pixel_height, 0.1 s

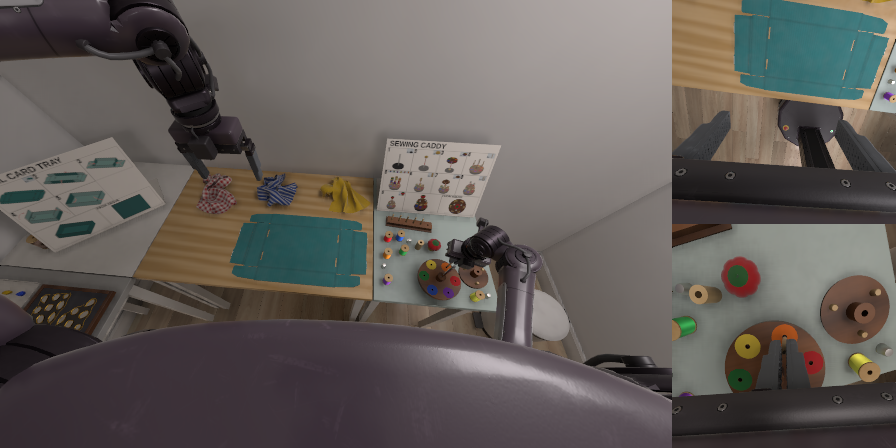R 404 716 293, 6 99 16, 94 -1 -35, 5. L -229 359 350, 0 100 0, 100 0 -5, 110. Base. Camera 822, 0 85 52, 100 0 0

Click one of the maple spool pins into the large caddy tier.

R452260098500500500495 L230172463 B500500500
